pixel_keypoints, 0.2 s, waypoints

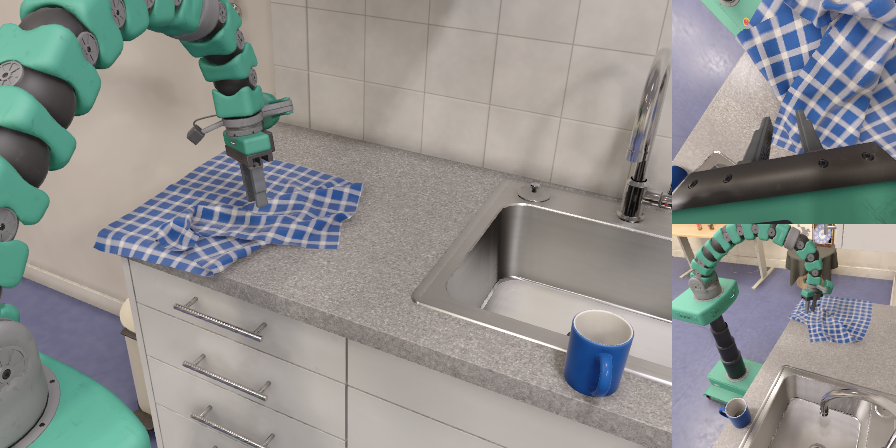R -143 -48 1283, 13 92 36, -47 -26 85, 33. Camera 713, -1 -86 -51

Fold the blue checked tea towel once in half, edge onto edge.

R436363496445467500436453500
